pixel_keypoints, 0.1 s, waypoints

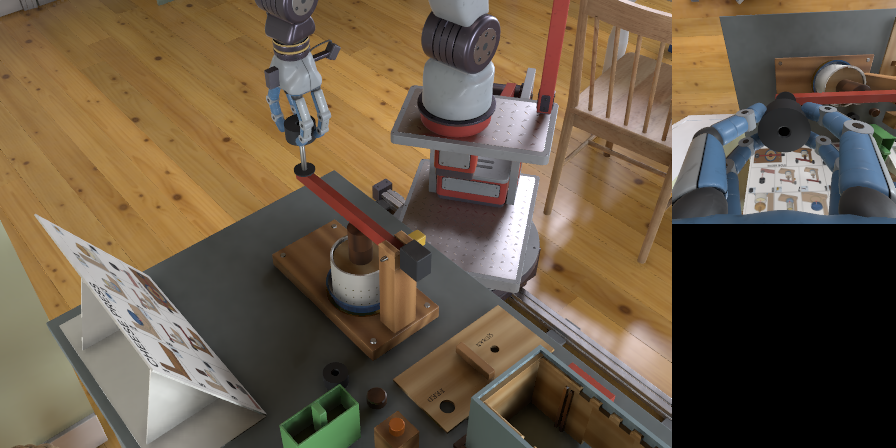R -63 -170 1322, 5 73 68, 60 52 -61, 37, tips 19 -26 145, 18 27 146, -18 27 146, -18 -26 146. Base. Camera 1087, -5 -73 -68

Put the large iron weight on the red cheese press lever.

R458279506457359502471376508t499526489i502461482m502461482r502539482 B500500500
